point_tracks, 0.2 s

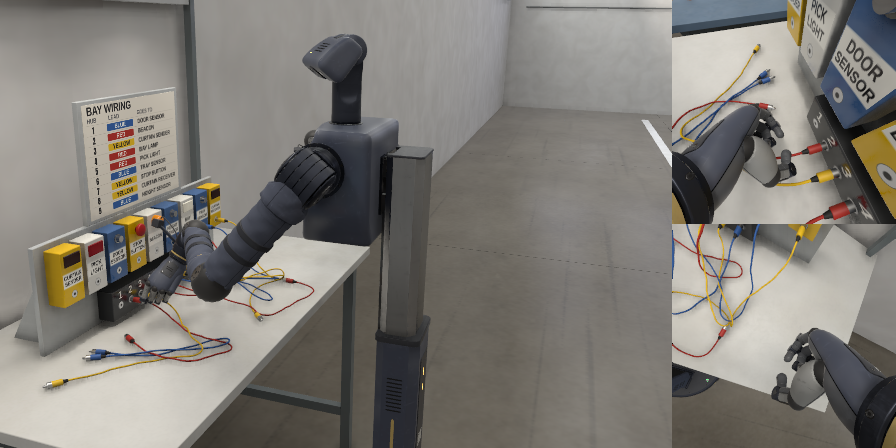R -80 -54 2231, 39 91 -10, -77 39 51, 10, tips 18 29 107, 17 65 108, 6 43 75, -10 40 66, -22 39 60. L -509 201 1833, -45 69 57, 30 -49 82, 11, tips 17 -28 106, 17 -65 108, 7 -43 75, -10 -40 66, -22 -40 59. Base. Camera 803, 2 -96 -29
0: (296.9, 174.1, 2.243)
1: (314.4, 205.1, 2.224)
2: (307.5, 208.7, 2.239)
3: (0.018, 0.029, 0.107)
4: (0.017, 0.065, 0.108)
5: (0.006, 0.043, 0.075)
6: (-0.010, 0.040, 0.066)
7: (-0.022, 0.039, 0.060)
10: (161.8, 268.2, 1.765)
11: (151.5, 293.5, 1.846)
12: (145.6, 300.0, 1.821)
13: (0.017, -0.028, 0.106)
14: (0.017, -0.065, 0.108)
15: (0.007, -0.043, 0.075)
16: (-0.010, -0.040, 0.066)
17: (-0.022, -0.040, 0.059)
base: (0.000, 0.000, 0.000)

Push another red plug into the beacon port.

0: (296.8, 174.0, 2.242)
1: (314.4, 204.9, 2.223)
2: (307.4, 208.6, 2.238)
3: (0.018, 0.028, 0.107)
4: (0.017, 0.066, 0.108)
5: (0.006, 0.044, 0.075)
7: (-0.021, 0.039, 0.060)
10: (155.4, 272.3, 1.717)
11: (149.4, 300.4, 1.798)
12: (141.6, 306.1, 1.774)
13: (0.018, -0.028, 0.107)
17: (-0.021, -0.039, 0.060)
